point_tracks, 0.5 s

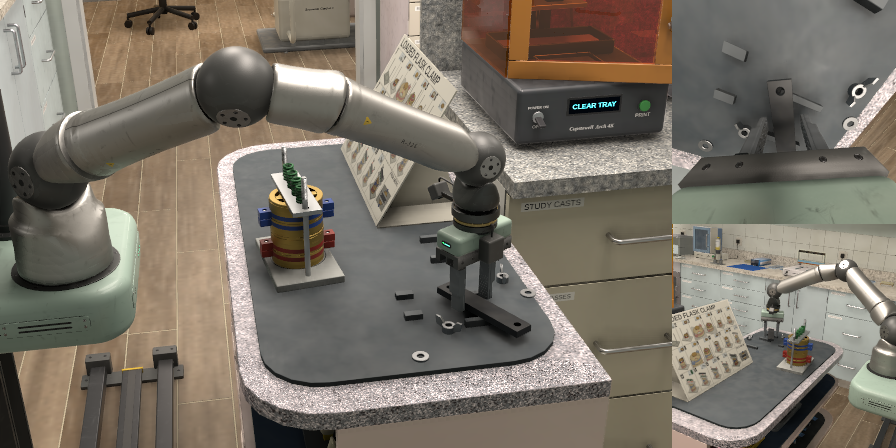R 205 109 1373, 3 90 44, 79 -28 54, 47. Base. Camera 741, -3 -90 -44
0: (474.0, 223.7, 1.320)
1: (454.8, 302.3, 1.355)
2: (486.3, 287.9, 1.391)
base: (0.000, 0.000, 0.000)

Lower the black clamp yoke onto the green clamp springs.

0: (473.5, 228.0, 1.323)
1: (460.9, 303.4, 1.365)
2: (479.7, 294.7, 1.386)
